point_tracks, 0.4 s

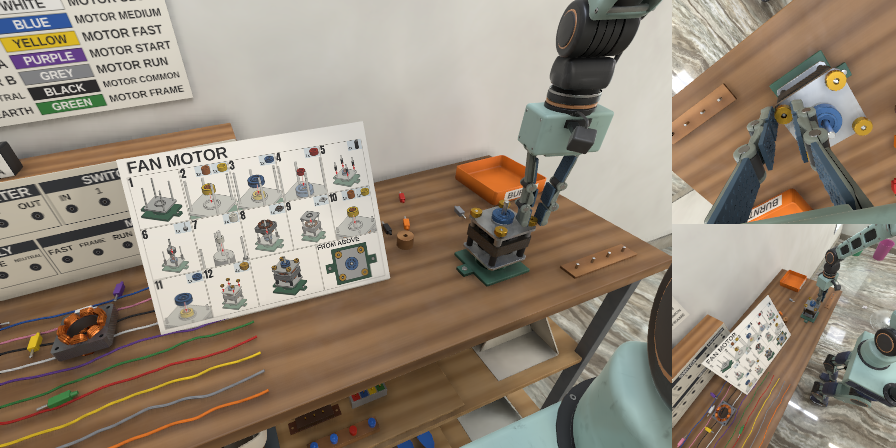R 342 -20 599, 6 81 59, -100 5 3, 19. Base. Camera 489, -6 -81 -59
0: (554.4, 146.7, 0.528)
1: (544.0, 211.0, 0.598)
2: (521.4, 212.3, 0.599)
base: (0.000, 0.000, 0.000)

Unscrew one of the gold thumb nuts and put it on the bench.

0: (554.2, 147.3, 0.529)
1: (534.2, 208.2, 0.609)
2: (530.8, 216.3, 0.590)
